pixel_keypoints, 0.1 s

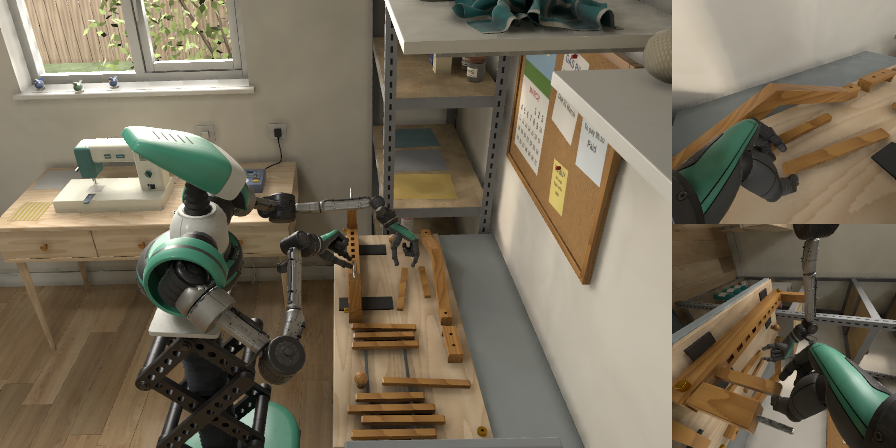R 35 108 1705, 79 52 32, 0 -52 85, 13, tips 15 26 124, 16 64 126, 6 44 68, -10 42 60, -21 41 55. L 233 130 1952, -6 100 4, -99 -6 16, 23, tips 15 -20 124, 15 -73 125, 7 -43 75, -10 -40 66, -21 -39 59. Base. Camera 1185, -3 -85 -52

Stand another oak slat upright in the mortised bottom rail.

R470509489503548487503536492t500500500i499504500m500499504r500500502l500500503 L570503500562555500572557500t500500500i500500500m500500499r500500500l500500500 B500500500
